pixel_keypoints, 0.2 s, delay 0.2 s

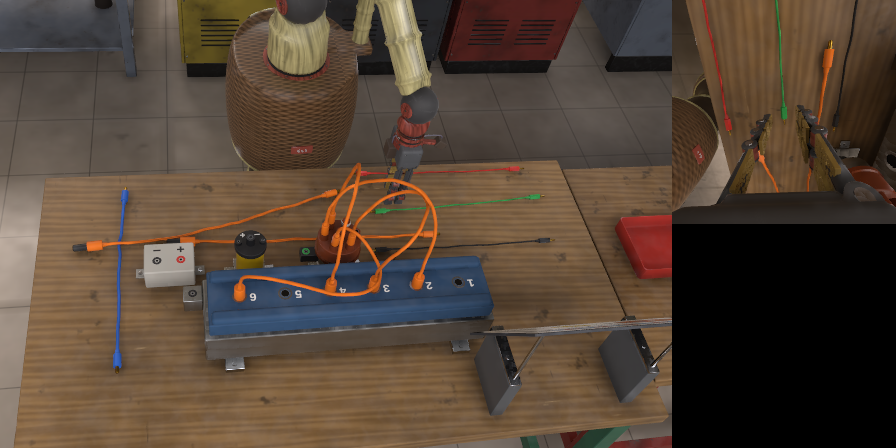R 137 -84 1819, -16 63 76, 19 78 -60, 38. Base. Camera 2262, 11 -61 -78

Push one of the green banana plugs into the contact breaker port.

R565414517550450515555476516 B500500500
